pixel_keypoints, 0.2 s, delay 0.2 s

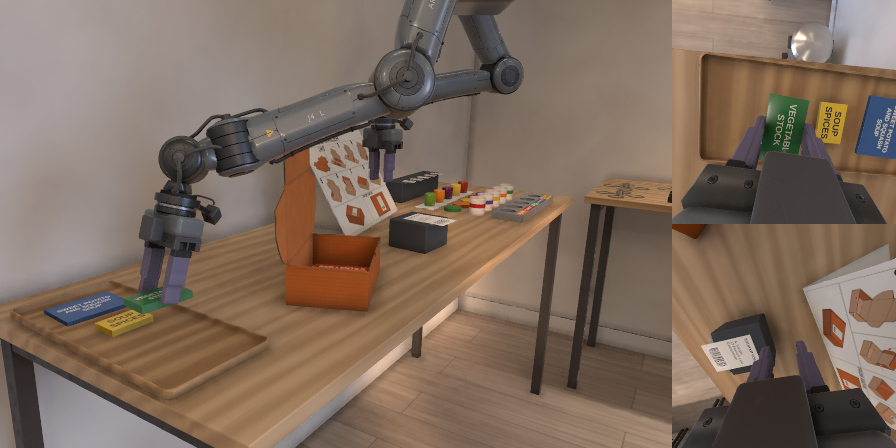R 118 -125 1429, -2 97 25, -76 -17 63, 34. L -276 105 855, -20 98 1, -77 -16 61, 50. Base. Camera 402, 2 -97 -24

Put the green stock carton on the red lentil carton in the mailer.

R546358500 L389466479361571487381588481 B500500500
